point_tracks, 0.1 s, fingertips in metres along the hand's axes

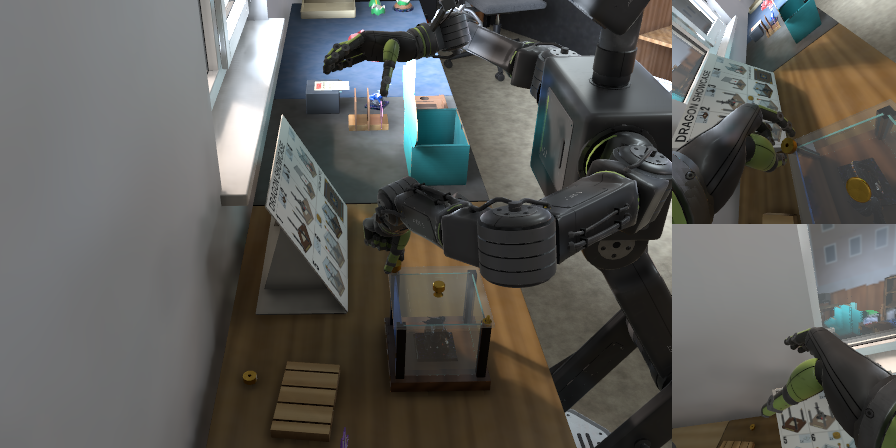R 38 -273 1297, -49 80 -34, -87 -48 13, 96, tips 15 -12 123, 21 106 124, 4 106 125, -13 107 122, -28 104 102. L 110 70 1318, 3 84 54, 15 53 -83, 6, tips -1 -33 124, 31 -64 125, 7 -45 69, -9 -41 62, -21 -41 56. Camera 1754, -2 -84 -54
0: (386.0, 29.2, 1.338)
1: (383.3, 89.5, 1.290)
2: (328.5, 61.0, 1.304)
3 thumb: (0.015, -0.012, 0.123)
4 index: (0.021, 0.106, 0.124)
5 middle: (0.004, 0.106, 0.125)
6 ring: (-0.013, 0.107, 0.122)
7 little: (-0.028, 0.104, 0.102)
10: (394.8, 205.7, 1.253)
11: (395.1, 264.4, 1.307)
12: (392.0, 256.3, 1.329)
13 thumb: (-0.001, -0.033, 0.124)
14 index: (0.031, -0.064, 0.125)
15 middle: (0.007, -0.045, 0.069)
16 ring: (-0.009, -0.041, 0.062)
17 little: (-0.021, -0.041, 0.056)

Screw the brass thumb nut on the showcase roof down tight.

0: (386.3, 29.1, 1.338)
1: (383.6, 89.4, 1.289)
2: (328.7, 60.9, 1.304)
10: (395.0, 205.7, 1.253)
11: (396.1, 266.1, 1.302)
12: (391.7, 254.7, 1.333)
13 thumb: (0.013, -0.025, 0.124)
14 index: (0.017, -0.071, 0.125)
15 middle: (0.007, -0.045, 0.068)
16 ring: (-0.009, -0.041, 0.061)
